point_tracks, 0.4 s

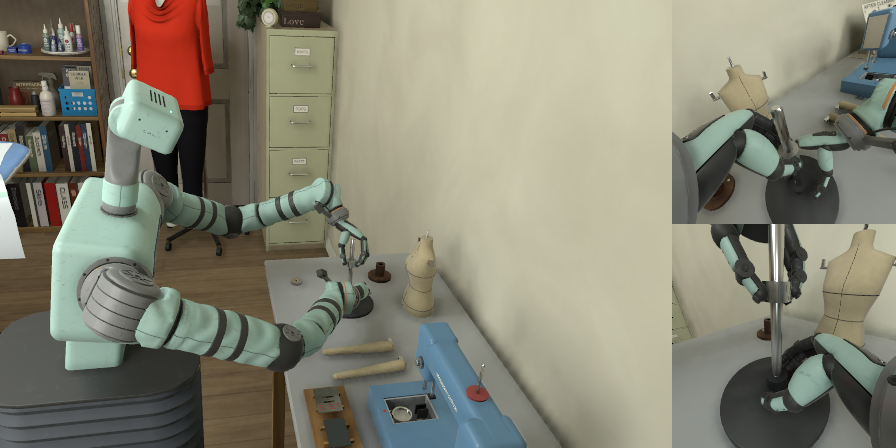R 36 196 1524, -29 33 90, 89 -26 38, 45, tips 13 10 104, 18 69 105, 4 65 105. L 40 101 1484, -14 98 -11, -99 -12 11, 19, tips 14 -24 104, 18 -56 105, 3 -56 105. Base. Camera 860, 6 -90 -43
0: (363.3, 285.0, 1.416)
1: (337.9, 298.8, 1.511)
2: (358.8, 291.5, 1.536)
3: (0.013, 0.010, 0.104)
4: (0.018, 0.069, 0.105)
5: (0.004, 0.065, 0.105)
10: (356.1, 216.5, 1.497)
11: (342.8, 260.1, 1.486)
12: (357.6, 262.0, 1.481)
13: (0.014, -0.024, 0.104)
14: (0.018, -0.056, 0.105)
15: (0.003, -0.056, 0.105)
base: (0.000, 0.000, 0.000)

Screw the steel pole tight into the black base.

0: (363.4, 286.7, 1.419)
1: (338.0, 300.5, 1.514)
2: (358.4, 293.3, 1.539)
3: (0.007, 0.013, 0.103)
5: (0.002, 0.071, 0.107)
10: (371.5, 220.5, 1.479)
11: (348.1, 259.3, 1.491)
12: (354.5, 263.0, 1.475)
13: (0.012, -0.038, 0.100)
14: (0.018, -0.049, 0.103)
15: (0.004, -0.050, 0.104)
